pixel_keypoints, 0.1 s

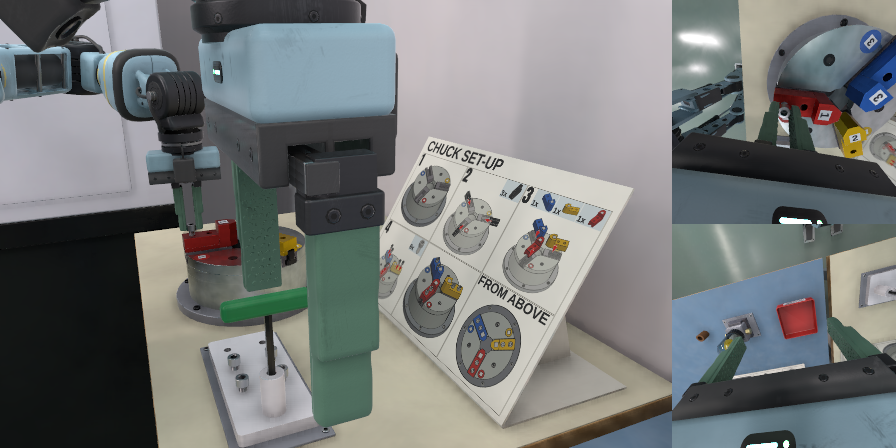R -20 41 242, 2 95 31, -36 -28 89, 110. L -243 -3 888, 3 95 30, 96 -10 25, 15. Base. Camera 413, -2 -95 -31

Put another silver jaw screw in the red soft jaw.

R441215500 L347394502362499500349501504 B500500500
